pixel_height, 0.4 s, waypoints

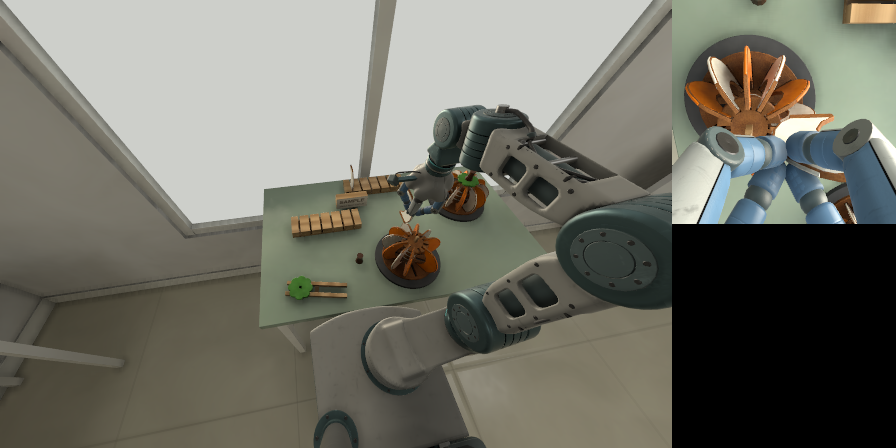R 223 482 416, -2 99 10, 58 -7 81, 5, tips 0 -10 157, 15 0 157, 0 14 157, -11 0 157. Base. Camera 724, 0 80 60, 100 0 0

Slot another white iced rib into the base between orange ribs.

R442251226498500500495t500505498i494500497m500494497r508500496 B500500500
